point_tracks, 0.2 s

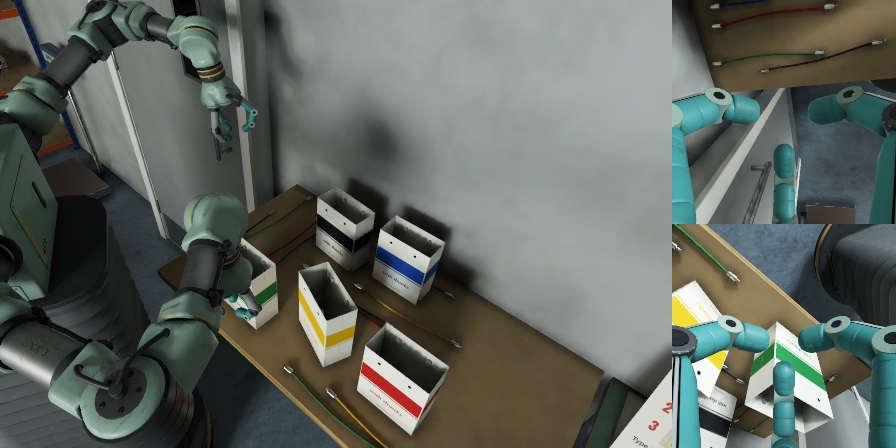R -200 164 818, -7 72 69, -87 -38 31, 25, tips 0 -21 133, 18 10 133, -18 10 133. L -257 -230 1089, 17 74 65, -33 67 -67, 40, tips 0 28 133, 25 -14 133, -25 -14 133. Base. Camera 1801, 6 -73 -68
0: (223.7, 267.6, 0.735)
1: (240.1, 313.8, 0.811)
2: (221.3, 303.4, 0.825)
3: (0.000, -0.021, 0.133)
4: (0.018, 0.010, 0.133)
5: (-0.018, 0.010, 0.133)
10: (217.3, 88.4, 1.010)
11: (228.2, 139.2, 1.069)
12: (239.7, 126.6, 1.109)
13: (0.000, 0.028, 0.133)
14: (0.025, -0.014, 0.133)
15: (-0.025, -0.014, 0.133)
base: (0.000, 0.000, 0.000)

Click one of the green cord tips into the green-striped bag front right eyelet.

0: (222.2, 264.7, 0.737)
1: (238.9, 311.4, 0.812)
2: (219.9, 301.2, 0.826)
3: (0.000, -0.021, 0.132)
10: (216.3, 87.5, 1.013)
11: (227.2, 138.2, 1.071)
12: (238.7, 125.8, 1.112)
13: (0.000, 0.028, 0.132)
14: (0.025, -0.014, 0.132)
15: (-0.025, -0.014, 0.132)
base: (0.028, -0.041, 0.081)
